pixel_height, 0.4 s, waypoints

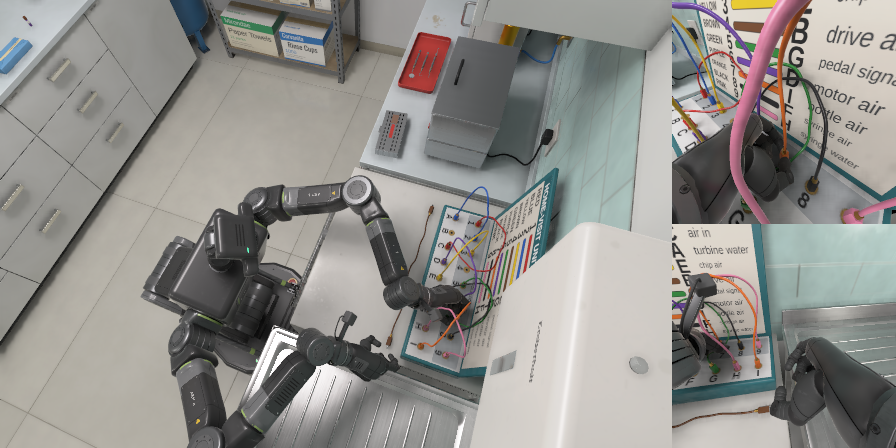R 55 1083 151, 44 80 40, 70 -3 -71, 15, tips 17 26 107, 17 68 108, 7 44 74, -10 40 66, -21 39 60. L 261 1144 242, 38 81 -45, -79 4 -61, 2, tips 16 -34 107, 19 -57 109, 6 -45 62, -10 -44 56, -22 -42 51. Base. Camera 1222, -6 90 43, 100 7 0

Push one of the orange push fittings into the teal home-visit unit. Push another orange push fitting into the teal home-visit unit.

R385349138500500500499t499500500i499500500m500499499l500500500 L456318068499499500499t505473481i505524480m500500500r500500500l501500500 B500500500
